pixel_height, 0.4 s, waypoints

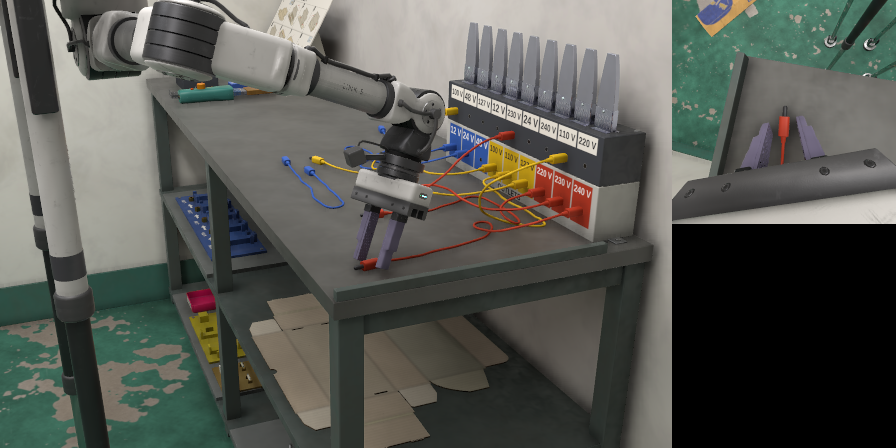R 49 471 1082, -30 91 -30, -71 0 71, 35. Base. Camera 489, 0 36 93, 100 1 0

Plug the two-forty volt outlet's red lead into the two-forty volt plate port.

R371259013500500500465 B500500500
